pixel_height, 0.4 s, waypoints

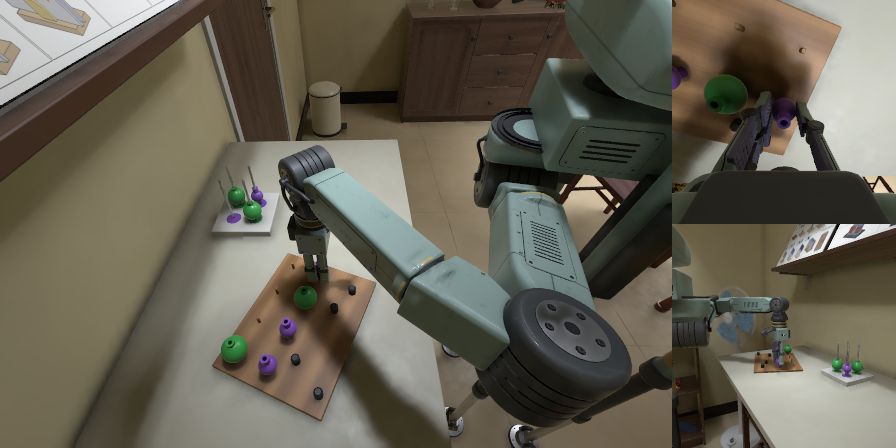R -56 534 386, 0 100 0, 11 0 99, 30. Base. Camera 583, -3 72 69, 100 4 0

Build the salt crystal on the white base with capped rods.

R314252090500500500495 B500500500
